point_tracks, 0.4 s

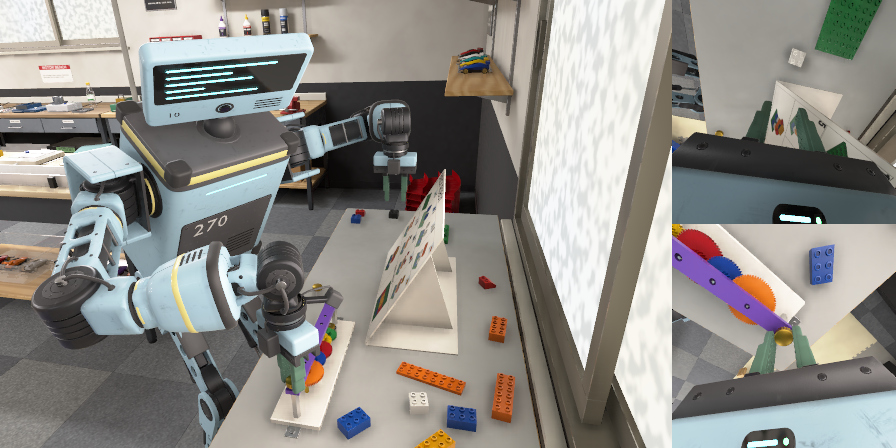R -72 259 767, 5 91 40, 62 29 -73, 24. L 165 -78 1279, 5 91 40, 97 5 -23, 34. Base. Camera 638, -5 -91 -41
0: (284.7, 318.6, 0.718)
1: (284.5, 371.4, 0.783)
2: (299.1, 385.5, 0.751)
10: (394.3, 153.1, 1.231)
11: (404.1, 195.5, 1.273)
12: (384.5, 194.8, 1.286)
base: (0.000, 0.000, 0.000)

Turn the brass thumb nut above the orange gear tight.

0: (285.4, 318.6, 0.720)
1: (278.9, 371.7, 0.784)
2: (306.2, 384.7, 0.753)
10: (394.4, 153.1, 1.231)
11: (404.1, 195.5, 1.273)
12: (384.5, 194.8, 1.286)
